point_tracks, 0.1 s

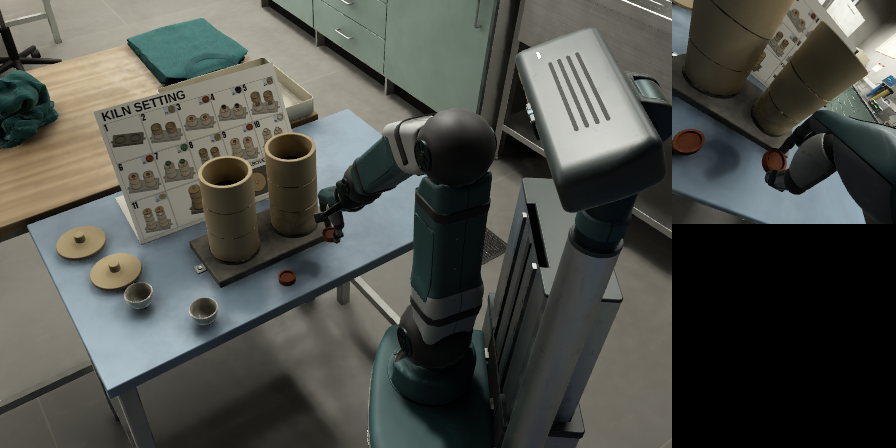R -8 13 1382, 0 74 67, -39 -62 69, 18, tips 15 24 124, 15 70 125, 7 44 67. Base. Camera 1006, 0 -75 -66
0: (331.1, 184.4, 1.302)
1: (334.8, 234.9, 1.369)
2: (327.9, 223.7, 1.395)
3: (0.015, 0.024, 0.124)
4: (0.015, 0.070, 0.125)
5: (0.007, 0.044, 0.067)
base: (0.000, 0.000, 0.000)

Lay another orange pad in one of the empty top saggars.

0: (330.1, 162.5, 1.266)
1: (332.4, 213.3, 1.339)
2: (328.3, 206.7, 1.354)
3: (0.015, 0.028, 0.124)
4: (0.015, 0.065, 0.125)
